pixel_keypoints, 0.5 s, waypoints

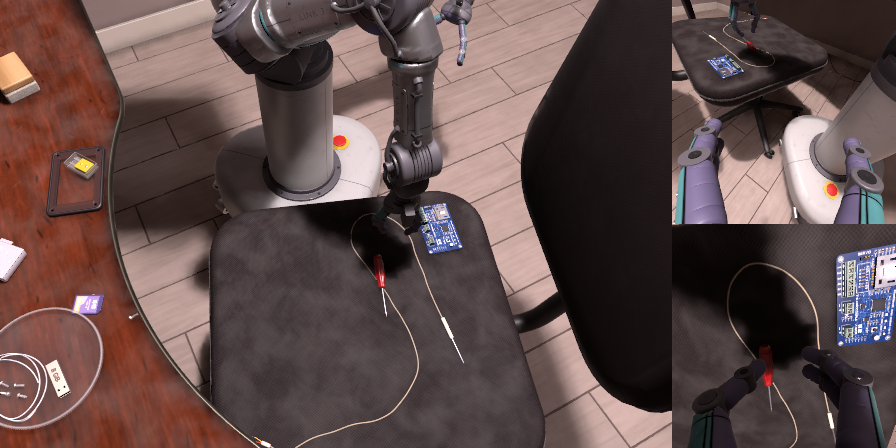R 96 6 922, -5 54 84, 99 -9 11, 26, tips 0 -19 96, 8 18 97, -8 18 97. L 186 -323 1060, -48 88 4, -85 -47 24, 83, tips 0 50 96, 8 -49 97, -8 -49 97. Camera 1344, 0 -53 -85

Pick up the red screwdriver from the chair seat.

R559456474527522475558521478t500500500i500500500m500500500 L631152500
